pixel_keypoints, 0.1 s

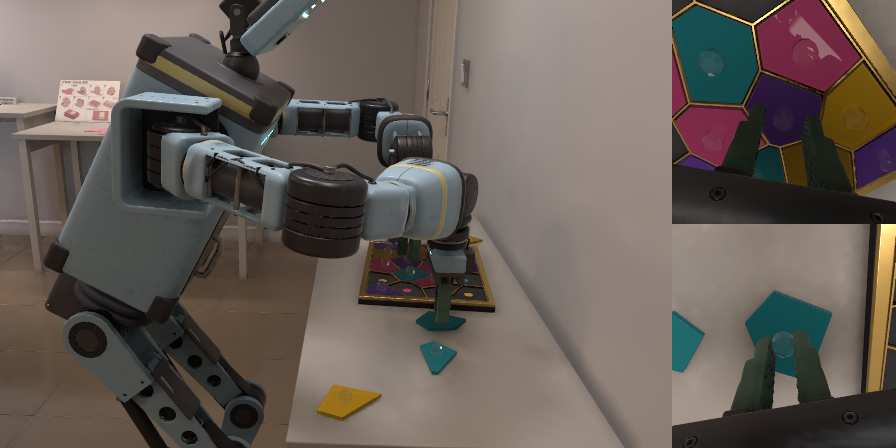R 177 149 1061, -2 95 30, 2 -30 95, 17. L 149 59 1310, -1 96 29, -46 -26 85, 31. Base. Camera 472, 2 -96 -29

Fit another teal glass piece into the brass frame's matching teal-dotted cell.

R611510502606615510605607495 L578439505568518505581528505 B500500500
